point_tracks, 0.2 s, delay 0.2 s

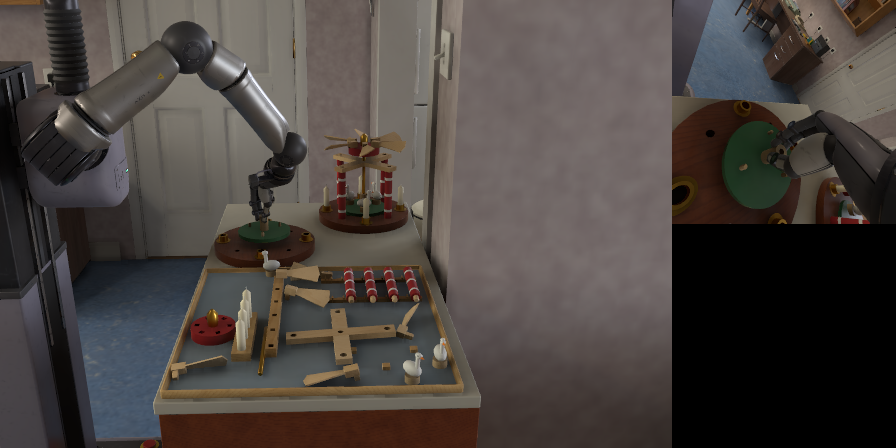R -164 -17 1519, -3 93 37, -57 -32 76, 8, tips 13 29 103, 20 46 105, 4 52 105, -8 36 46. Base. Camera 598, -1 -94 -35
0: (260.5, 163.6, 1.475)
1: (264.0, 217.5, 1.509)
2: (257.9, 213.6, 1.530)
3: (0.013, 0.029, 0.103)
4: (0.020, 0.046, 0.105)
5: (0.004, 0.052, 0.105)
6: (-0.008, 0.036, 0.046)
base: (0.000, 0.000, 0.000)

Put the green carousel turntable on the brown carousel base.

0: (260.6, 167.8, 1.478)
1: (263.4, 221.0, 1.515)
2: (259.0, 218.1, 1.530)
3: (0.013, 0.043, 0.098)
4: (0.019, 0.044, 0.104)
5: (0.004, 0.039, 0.098)
6: (-0.008, 0.037, 0.046)
